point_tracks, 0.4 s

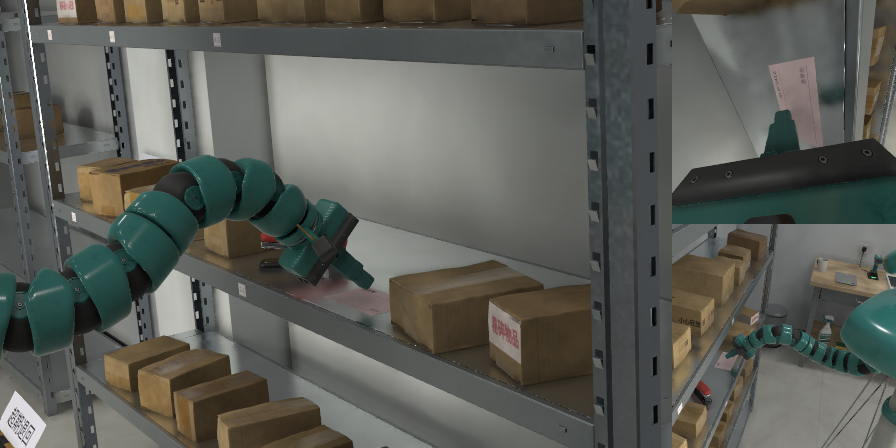R 38 78 1595, 65 56 51, -55 81 -20, 0. Camera 469, -8 -97 -22
0: (305.8, 230.9, 1.533)
1: (365.5, 272.2, 1.597)
2: (357.9, 283.8, 1.593)

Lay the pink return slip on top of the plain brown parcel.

0: (312.1, 236.2, 1.538)
1: (371.7, 276.8, 1.601)
2: (364.1, 288.4, 1.597)
